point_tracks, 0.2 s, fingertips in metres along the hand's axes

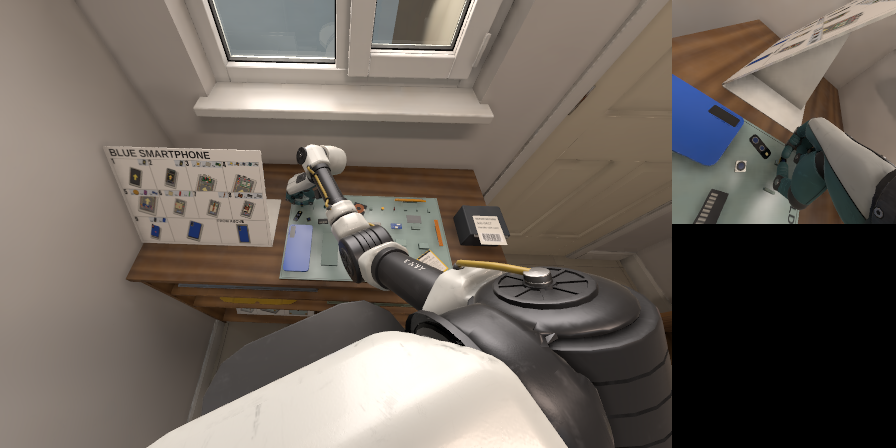R -119 -68 845, 1 54 84, -100 -7 6, 0, tips 17 34 106, 18 56 108, 7 43 67, -10 41 60, -21 40 54. Base. Camera 708, 1 -53 -85
0: (295.6, 179.6, 0.744)
1: (303.6, 203.6, 0.845)
2: (297.7, 203.2, 0.846)
3 thumb: (0.017, 0.034, 0.106)
4 index: (0.018, 0.056, 0.108)
5 middle: (0.007, 0.043, 0.067)
6 ring: (-0.010, 0.041, 0.060)
7 little: (-0.021, 0.040, 0.054)
base: (0.000, 0.000, 0.000)

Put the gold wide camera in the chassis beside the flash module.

0: (297.7, 177.8, 0.730)
1: (305.5, 202.4, 0.831)
2: (299.7, 202.0, 0.832)
3 thumb: (0.018, 0.037, 0.105)
4 index: (0.019, 0.053, 0.107)
6 ring: (-0.010, 0.042, 0.060)
7 little: (-0.021, 0.040, 0.055)
